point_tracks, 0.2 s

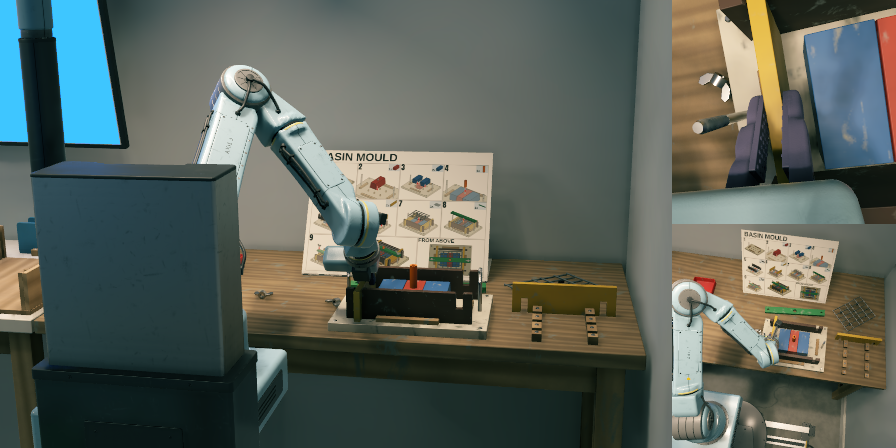R 65 108 1904, 16 57 81, 98 3 -22, 11. Base. Camera 631, -2 -97 -24
0: (359.4, 244.4, 1.807)
1: (360.2, 277.3, 1.908)
2: (375.5, 278.0, 1.901)
base: (0.000, 0.000, 0.000)

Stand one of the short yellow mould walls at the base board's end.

0: (359.3, 245.5, 1.807)
1: (357.2, 278.2, 1.909)
2: (377.7, 279.1, 1.900)
